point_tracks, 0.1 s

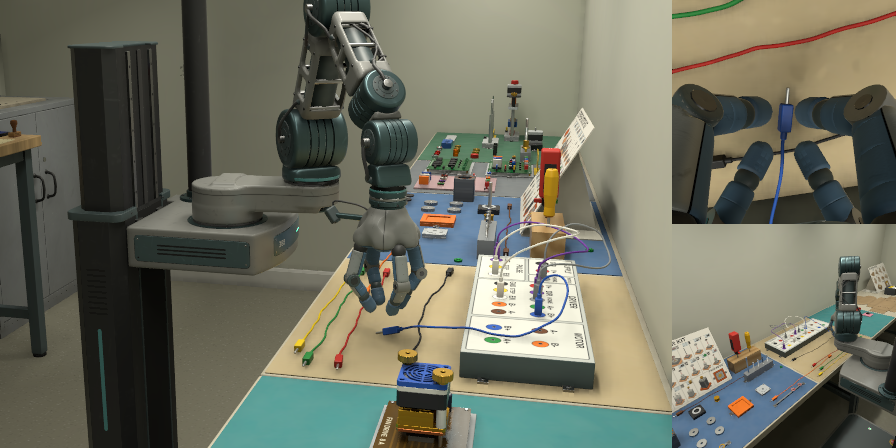R 81 125 1396, -1 97 24, 93 -8 35, 32, tips 0 -26 157, 25 0 157, 0 25 157, -26 0 157. Base. Camera 525, 1 -97 -24
0: (386.1, 228.2, 1.367)
1: (369.8, 301.1, 1.387)
2: (398.9, 297.6, 1.405)
3: (0.000, -0.026, 0.157)
4: (0.025, 0.000, 0.157)
5: (0.000, 0.025, 0.157)
6: (-0.026, 0.000, 0.157)
base: (0.000, 0.000, 0.000)

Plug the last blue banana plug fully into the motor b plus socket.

0: (394.7, 230.6, 1.372)
1: (371.6, 301.7, 1.390)
2: (401.0, 301.5, 1.407)
4: (0.024, 0.000, 0.156)
